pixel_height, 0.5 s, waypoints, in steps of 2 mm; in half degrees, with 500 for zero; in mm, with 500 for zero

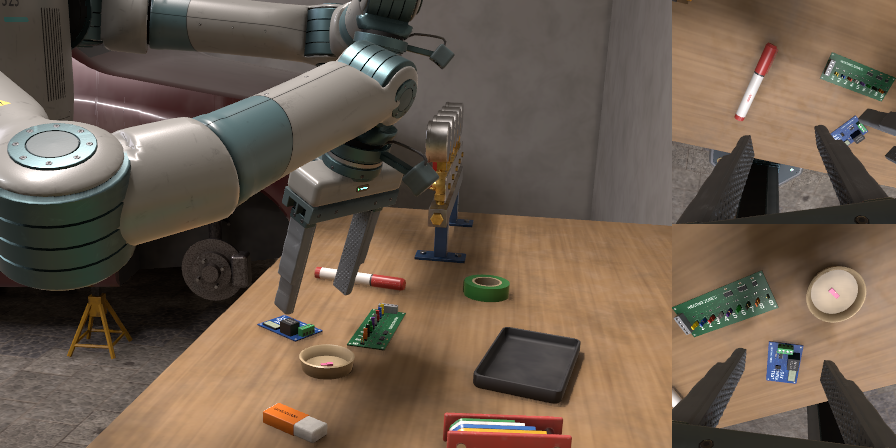R -19 299 832, -22 94 26, -73 1 -68, 80. L 20 211 993, -19 98 -6, 21 -1 -98, 66. Camera 1202, 0 25 97, 100 -1 0

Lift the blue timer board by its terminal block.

R315294448499496501500 L347188495501505501500
